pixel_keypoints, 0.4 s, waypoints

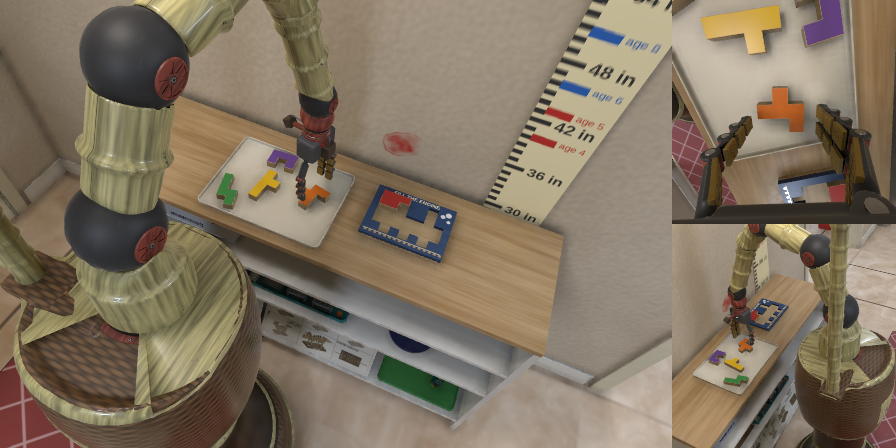R -58 -106 1234, -8 58 81, 56 -64 52, 90. Base. Camera 1010, 8 -58 -81

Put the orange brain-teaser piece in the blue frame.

R477391502462459502487422502 B500500500
